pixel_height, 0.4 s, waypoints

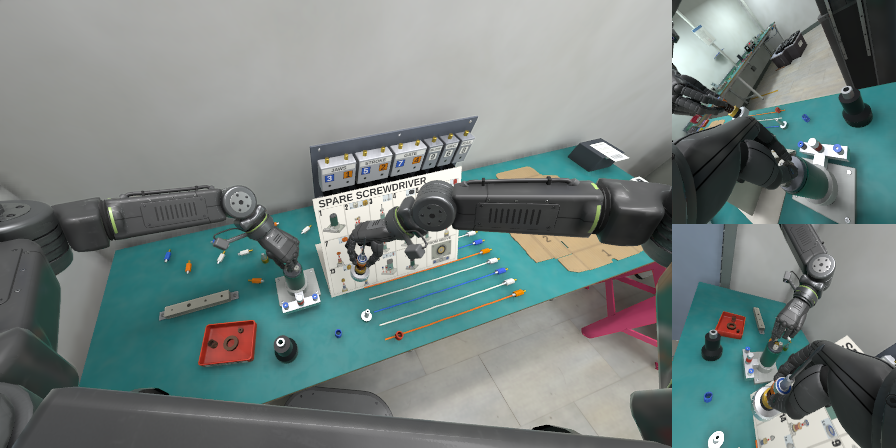R 56 480 271, -10 97 -22, -91 0 41, 14, tips 12 25 104, 19 51 105, 4 53 105, -9 36 47, -18 35 43. L -124 552 293, 0 100 0, -90 0 44, 0, tips 13 -30 104, 13 -49 105, 5 -37 55, -9 -35 49, -18 -35 44. Base. Head 4 52. Camera 699, 0 79 61, 100 0 0

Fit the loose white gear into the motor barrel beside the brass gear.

R360259220500500500486t502524491i498487495m500488494r500500500l501499501 L285268143t501495499i500505499m500499499r500500500l500500500 B500500500
